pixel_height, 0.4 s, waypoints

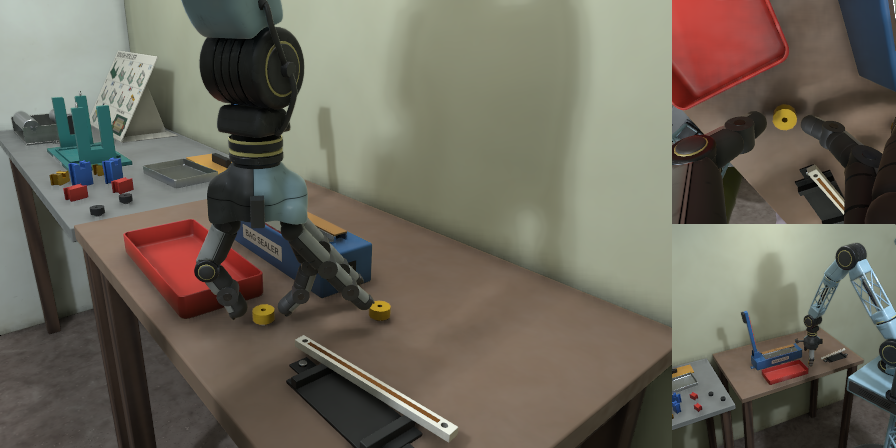R -88 322 570, 0 100 0, 99 0 13, 37, tips 0 -31 176, 30 120 161, 0 29 178, -30 122 159. Camera 355, 0 36 93, 100 -1 0

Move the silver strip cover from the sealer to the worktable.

R258226130500500500501t500499500i500505495m500500500r500502497
